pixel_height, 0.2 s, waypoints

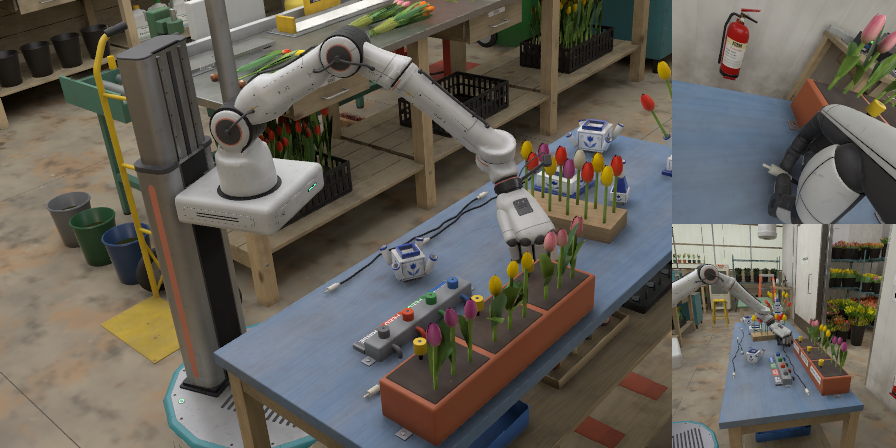R 368 996 1546, 14 99 -1, 18 -4 -98, 0, tips 25 53 153, 26 79 155, 9 61 96, -14 57 87, -30 57 78. Base. Camera 997, -5 47 88, 99 11 0

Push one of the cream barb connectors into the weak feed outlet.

R542262017500500500501t501512494i502487493m500500496r500501496l500501497 B500500500
